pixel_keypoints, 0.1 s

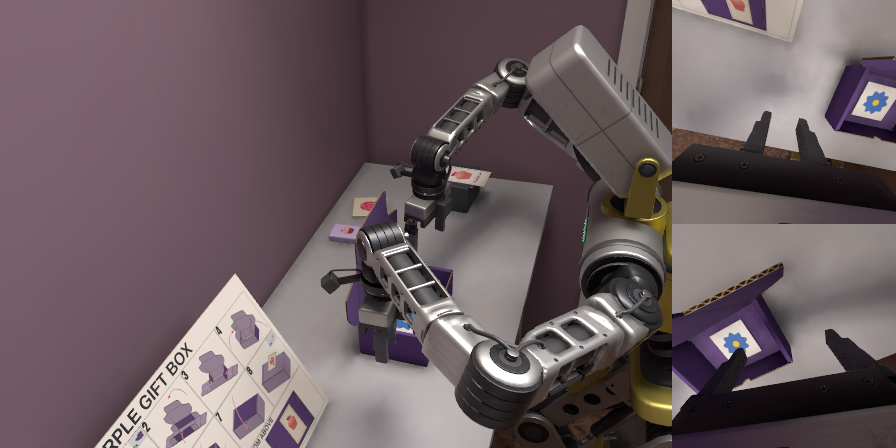R 189 33 1430, 4 80 59, 57 -51 64, 110. L 83 203 1135, 7 83 55, 35 -54 77, 36. Base. Camera 960, -7 -83 -55

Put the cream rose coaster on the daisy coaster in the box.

R593431537570521542609477533 L546597500 B500500500
